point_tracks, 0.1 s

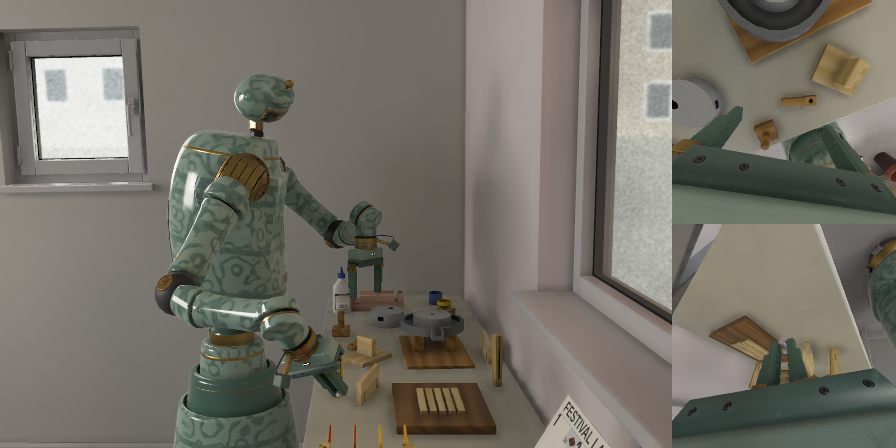R 4 328 1340, 52 73 44, -82 28 49, 11. L 84 189 1895, 0 100 7, -61 5 -79, 110. Base. Camera 597, -2 -99 -14
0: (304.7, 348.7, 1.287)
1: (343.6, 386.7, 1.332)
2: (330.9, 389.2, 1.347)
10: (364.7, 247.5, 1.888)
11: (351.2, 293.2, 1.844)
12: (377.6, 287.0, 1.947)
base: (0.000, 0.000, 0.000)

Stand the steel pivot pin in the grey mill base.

0: (321.0, 333.0, 1.330)
1: (357.9, 370.3, 1.375)
2: (349.7, 373.7, 1.382)
10: (370.9, 249.8, 1.937)
11: (353.2, 293.3, 1.904)
12: (388.2, 289.3, 1.980)
